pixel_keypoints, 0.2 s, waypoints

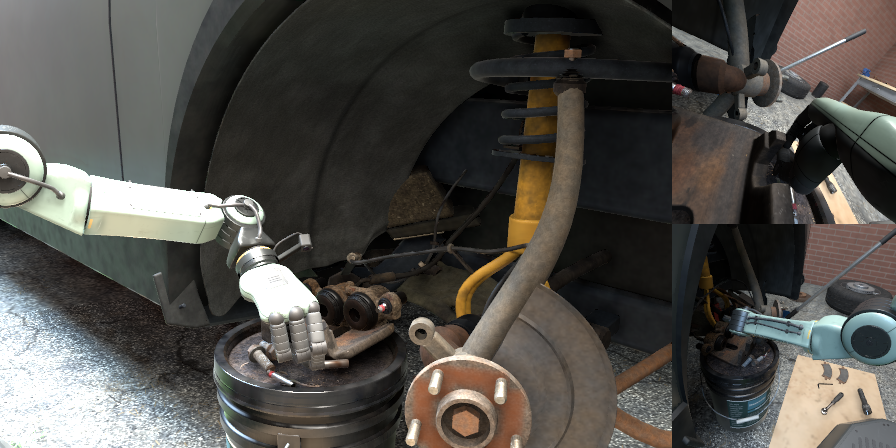R -37 211 973, 24 97 5, 37 -4 -93, 0, tips 24 46 129, 25 67 131, 8 54 76, -13 52 67. Camera 833, 1 -97 -25

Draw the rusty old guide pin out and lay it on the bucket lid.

R453612508471730503476733503t503518490i504483490m500500500r500501500
